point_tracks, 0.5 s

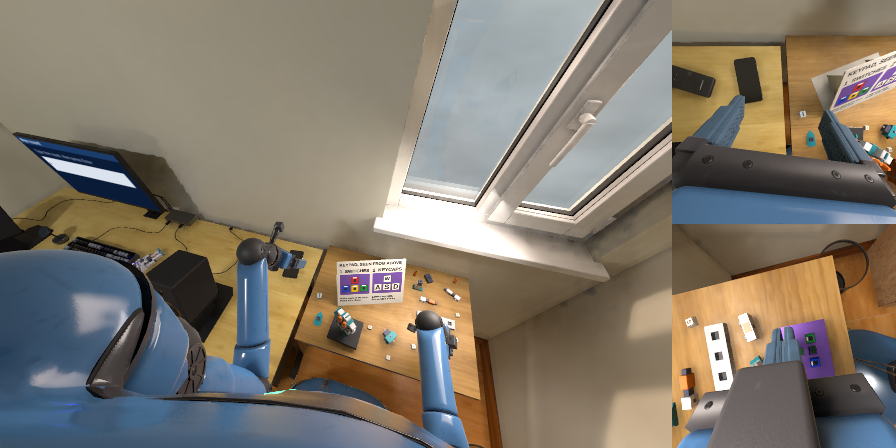R 394 447 788, 52 67 53, -31 73 -62, 3. L -159 118 785, 25 20 95, 88 36 -31, 94. Base. Camera 1711, 0 -65 -76
0: (437.6, 336.3, 0.725)
1: (447.0, 346.6, 0.795)
2: (447.0, 353.6, 0.781)
10: (272.1, 254.2, 0.671)
11: (303.2, 263.4, 0.767)
12: (276.6, 250.1, 0.802)
base: (0.000, 0.000, 0.000)

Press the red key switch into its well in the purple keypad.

0: (429.5, 341.3, 0.731)
1: (440.1, 351.4, 0.800)
2: (440.1, 357.5, 0.787)
10: (272.3, 254.0, 0.672)
11: (303.3, 263.3, 0.768)
12: (276.7, 250.0, 0.803)
